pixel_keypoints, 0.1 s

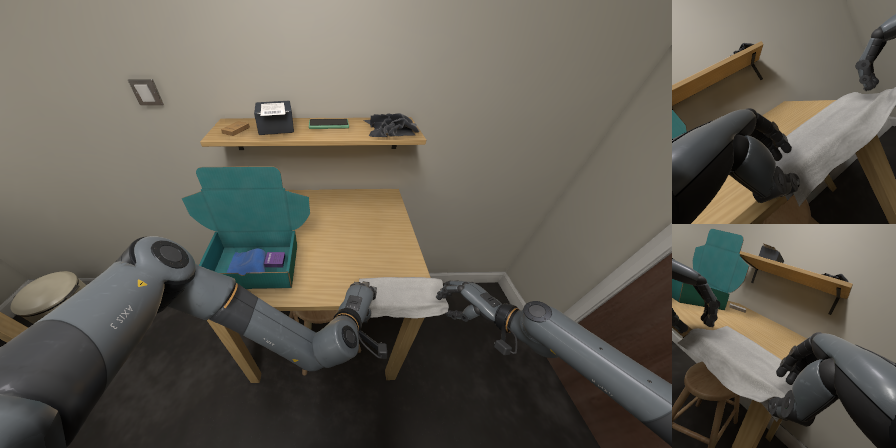R 311 225 709, -42 44 79, -29 -89 34, 30, tips 17 23 124, 26 70 125, 6 70 125, -15 70 121. L 91 226 708, 27 41 87, -21 91 -36, 29, tips 17 -24 123, 26 -70 125, 6 -69 125, -15 -69 121. Base. Head 0 42. Camera 1449, 0 -74 -67

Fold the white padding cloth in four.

R649611481616640481606609486t500500500i500500500m500501500r500499500 L524615482530636487533613483t500501500i500500500m500500500r500500500 B500500500 E499500
